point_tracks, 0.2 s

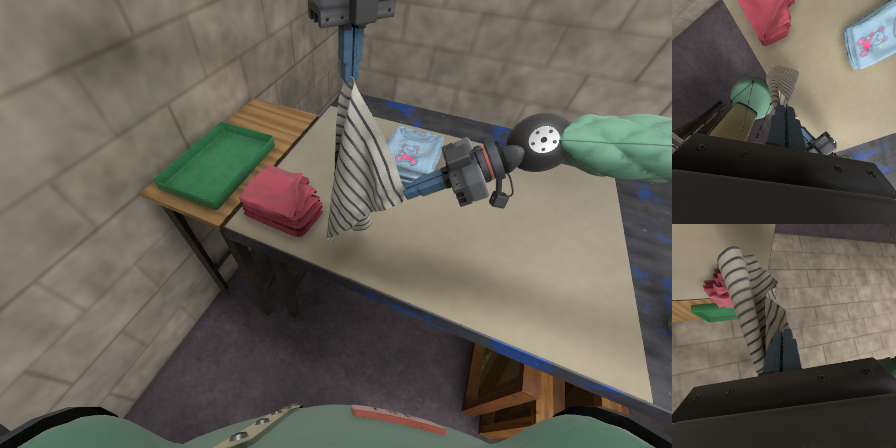R 140 -62 550, -84 30 46, -5 79 -61, 1. L 22 -243 467, 0 62 79, 92 -32 25, 2. Base. Head 0 52. Camera 1521, 0 -62 -79
0: (477.7, 164.6, 0.495)
1: (409.1, 185.7, 0.556)
2: (410.3, 193.9, 0.543)
10: (351.9, -27.0, 0.373)
11: (354.8, 68.8, 0.470)
12: (342.4, 71.4, 0.465)
base: (0.000, 0.000, 0.000)
head: (-0.001, 0.899)

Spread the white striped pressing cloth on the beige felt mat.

0: (478.7, 154.1, 0.493)
1: (411.5, 180.9, 0.555)
2: (413.3, 188.6, 0.543)
10: (349.1, -24.8, 0.372)
11: (351.5, 70.2, 0.470)
12: (341.0, 73.4, 0.464)
